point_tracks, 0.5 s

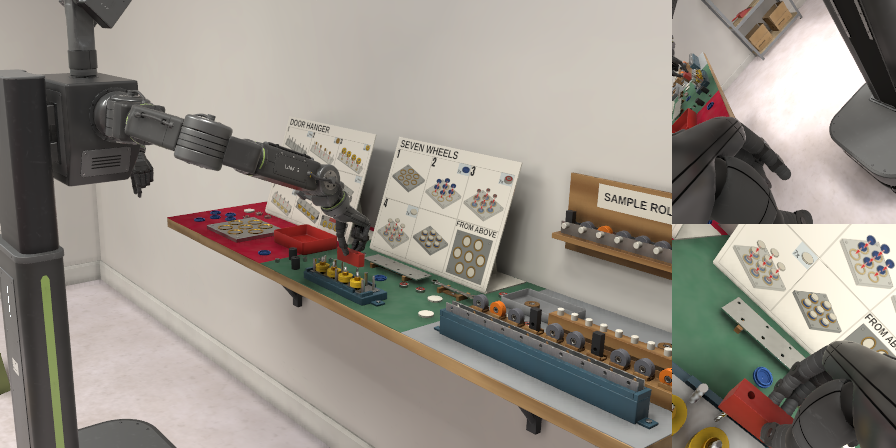R 34 58 1862, -1 96 27, 81 -15 57, 12, tips 13 27 104, 20 51 105, 5 52 105, -9 35 47, -18 35 43. L -590 -95 2446, -1 96 27, -47 -24 85, 18, tips 13 -18 104, 13 -61 106, 6 -37 62, -8 -34 55, -18 -33 50. Base. Camera 640, 1 -96 -27
0: (350.5, 197.1, 1.830)
1: (344.2, 249.8, 1.853)
2: (355.5, 247.4, 1.871)
3: (0.013, 0.027, 0.104)
4: (0.020, 0.051, 0.105)
5: (0.005, 0.052, 0.105)
6: (-0.009, 0.035, 0.047)
7: (-0.018, 0.035, 0.043)
10: (134.3, 151.3, 2.415)
11: (134.9, 189.8, 2.463)
12: (138.2, 192.5, 2.430)
13: (0.013, -0.018, 0.104)
14: (0.013, -0.061, 0.106)
15: (0.006, -0.037, 0.062)
16: (-0.008, -0.034, 0.055)
17: (-0.018, -0.033, 0.050)
base: (0.000, 0.000, 0.000)

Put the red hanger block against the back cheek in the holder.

0: (349.0, 199.6, 1.827)
1: (345.6, 251.7, 1.856)
2: (352.6, 250.0, 1.868)
3: (0.015, 0.044, 0.098)
4: (0.018, 0.042, 0.102)
5: (0.004, 0.043, 0.101)
10: (134.2, 151.3, 2.414)
11: (134.9, 189.8, 2.462)
12: (138.2, 192.5, 2.430)
13: (0.013, -0.018, 0.105)
14: (0.012, -0.060, 0.105)
16: (-0.008, -0.034, 0.054)
17: (-0.017, -0.033, 0.050)
